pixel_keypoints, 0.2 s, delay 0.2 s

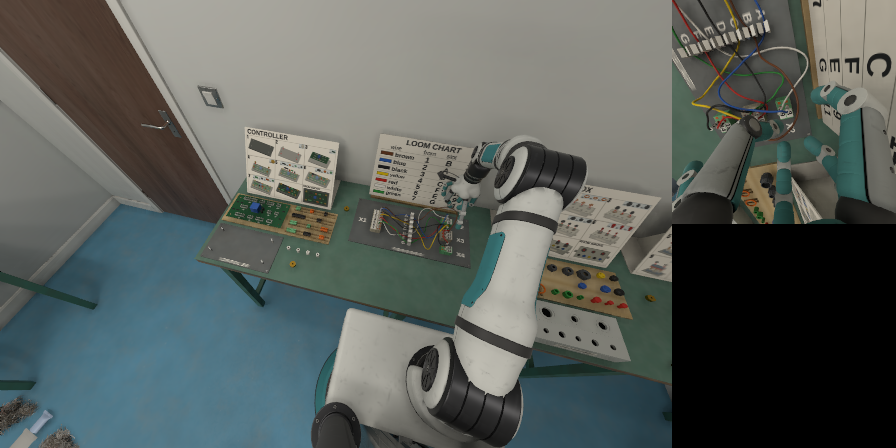R 473 -77 974, 0 55 84, 99 -10 7, 29, tips 0 -14 147, 59 -19 147, 20 28 147, -11 15 147, -110 -35 131. Base. Camera 1760, 0 -55 -83

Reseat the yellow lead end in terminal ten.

R630443491612473496621475488i500500500m500500500r500500500l499500499 B500500500
